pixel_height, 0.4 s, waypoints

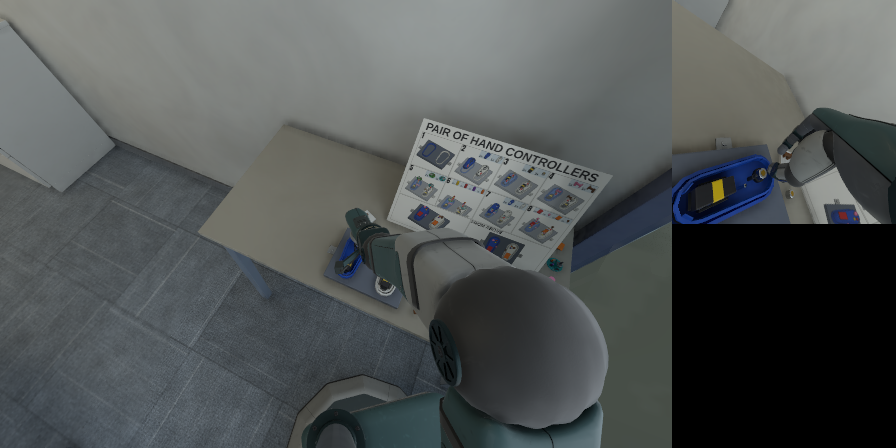R 54 696 367, 6 98 17, -26 -15 95, 8, tips 15 31 124, 15 63 125, 7 44 74. Base. Head 77 60. Camera 764, 0 87 50, 100 0 0

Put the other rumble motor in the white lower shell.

R357231075499500499504t500496501i500503500m500500500 B500500500
